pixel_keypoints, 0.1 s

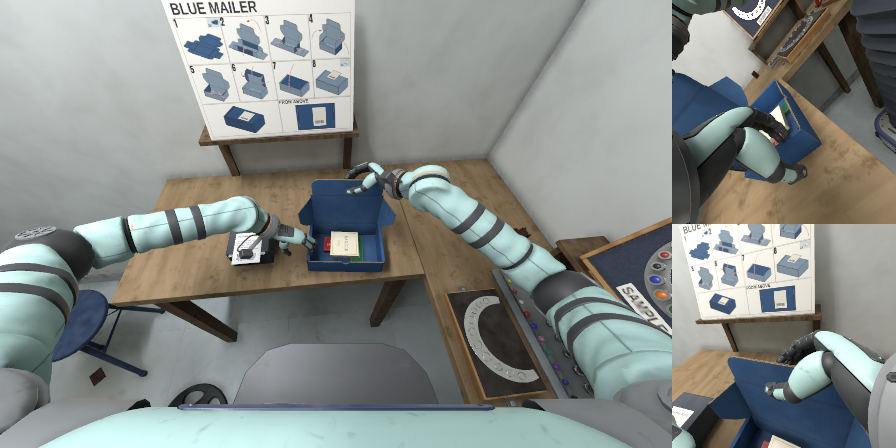R 34 -99 596, -81 32 50, 2 -83 55, 27, tips 13 19 104, 18 59 105, 4 59 105. L -103 79 668, 6 58 81, -99 11 0, 45, tips 13 -11 104, 17 -68 105, 4 -68 104. Base. Head 0 52. Camera 660, 0 -59 -81

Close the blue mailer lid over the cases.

R557410505513451509512433501t500504500i500495500m500496500 L453505504449543503475539504t500500500i500500500m499500501 B500500500
